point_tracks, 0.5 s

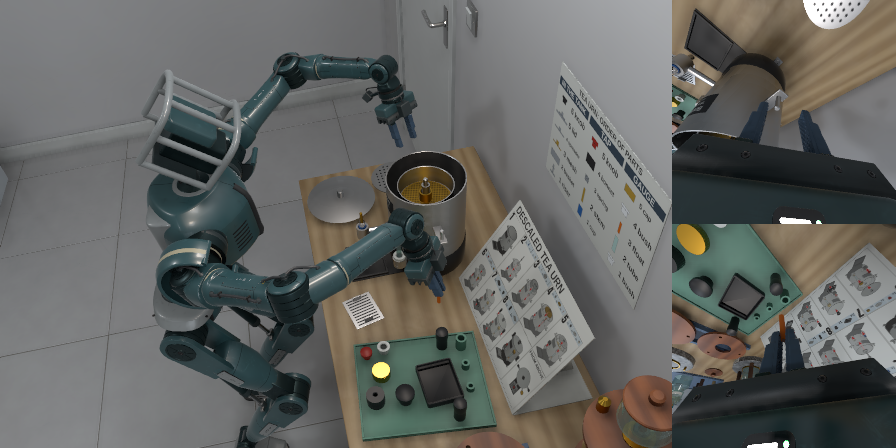R 238 151 1503, 42 72 55, 40 -69 60, 7. L 195 -239 1818, 33 81 48, 74 -54 40, 44. Base. Camera 1432, -11 -69 -71
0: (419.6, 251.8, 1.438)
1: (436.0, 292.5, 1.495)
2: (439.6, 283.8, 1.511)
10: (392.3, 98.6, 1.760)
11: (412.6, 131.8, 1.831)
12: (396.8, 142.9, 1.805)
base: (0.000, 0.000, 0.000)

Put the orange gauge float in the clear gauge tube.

0: (392.5, 199.8, 1.462)
1: (411.8, 238.0, 1.527)
2: (412.7, 231.8, 1.540)
10: (387.8, 118.0, 1.896)
11: (404.0, 145.9, 1.980)
12: (391.9, 157.8, 1.950)
